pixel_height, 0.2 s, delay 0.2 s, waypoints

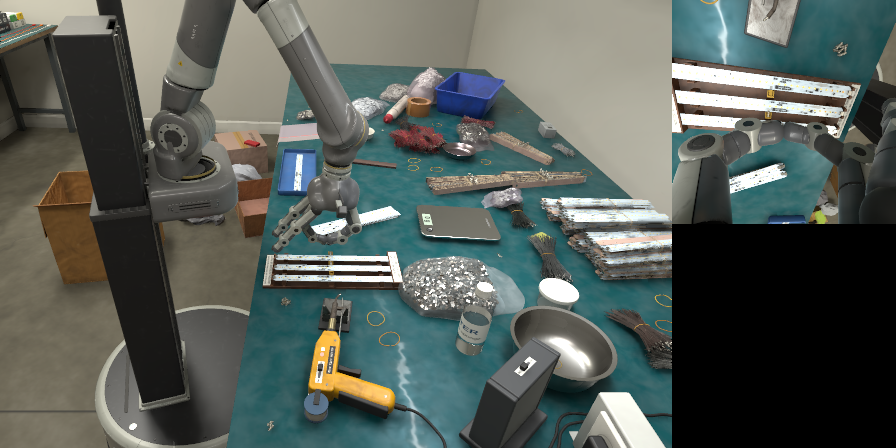R 5 620 891, -9 100 -1, -99 -9 -13, 0, tips 0 -12 158, 30 112 167, 0 8 160, -30 111 168. Base. Camera 727, 2 54 84, 100 -5 0

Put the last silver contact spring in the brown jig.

R326265051499511499501t500501499i500501499m500497498r500500500 B500500500
